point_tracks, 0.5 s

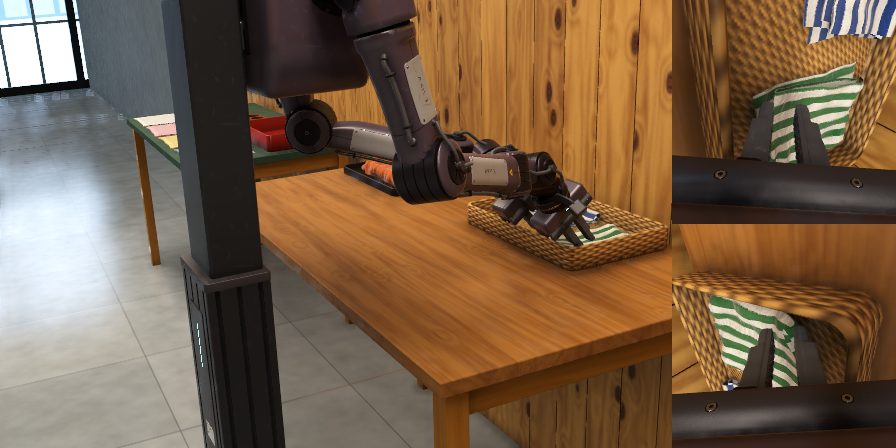R 486 31 1586, 60 61 51, -67 73 -9, 17. L 438 5 1678, 65 64 41, 67 -74 9, 17. Base. Camera 588, -6 -95 -30
0: (554.1, 200.7, 1.525)
1: (588.4, 232.2, 1.588)
2: (576.4, 245.9, 1.585)
10: (513.2, 187.5, 1.629)
11: (551.1, 218.8, 1.680)
12: (539.6, 232.0, 1.677)
base: (0.000, 0.000, 0.000)

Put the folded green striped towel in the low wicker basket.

0: (546.5, 189.0, 1.510)
1: (582.9, 219.7, 1.573)
2: (567.8, 236.9, 1.569)
10: (506.1, 176.3, 1.615)
11: (545.5, 207.1, 1.667)
12: (530.9, 223.4, 1.662)
